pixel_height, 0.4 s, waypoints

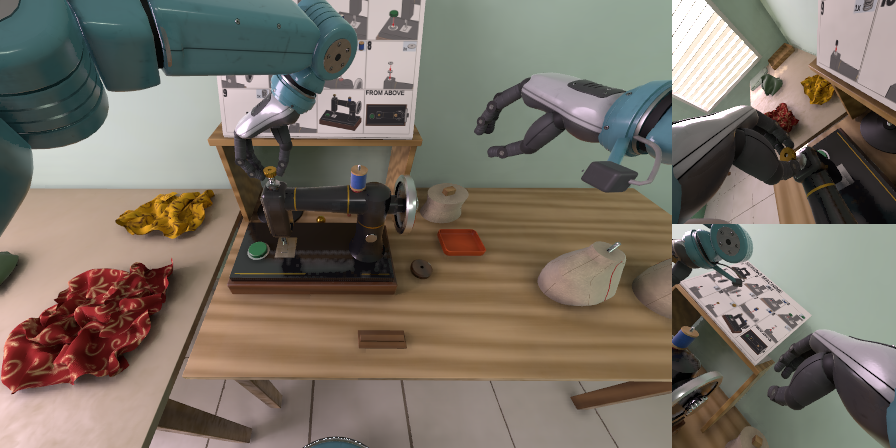R 236 172 348, -18 81 55, -25 -58 78, 22, tips 15 28 124, 23 65 126, 7 65 125. L -122 252 384, 0 100 -1, 100 0 9, 18, tips 16 -30 124, 23 -62 125, 6 -63 125. Base. Head 0 46. Camera 540, 0 72 70, 100 0 0

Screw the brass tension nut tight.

R491137368i500500500m500500500 L269169288499600500484t501478493i499511497m500511496 B500500500
